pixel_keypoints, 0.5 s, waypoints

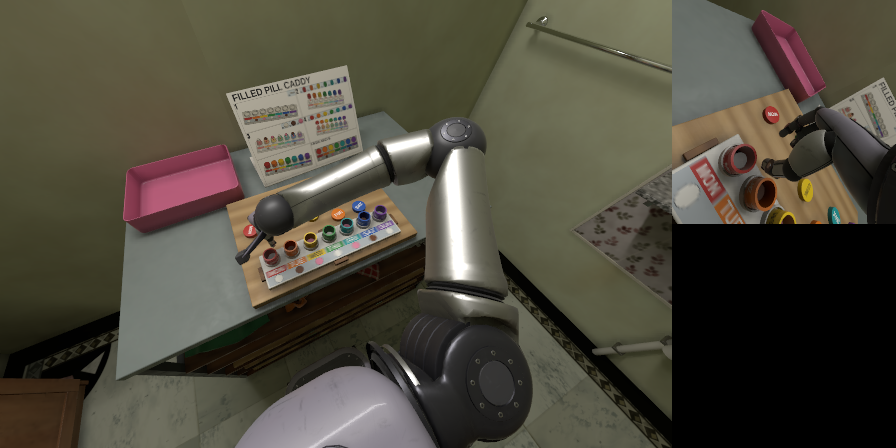R -175 33 564, 0 57 82, -66 -61 43, 24, tips 12 14 104, 13 65 106, 5 36 62, -8 34 55. Base. Head -26 55. Camera 590, 0 -57 -82

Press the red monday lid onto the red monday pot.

R410484518431537513420517517t500500500i500500500m500500499r500500499 B500500500
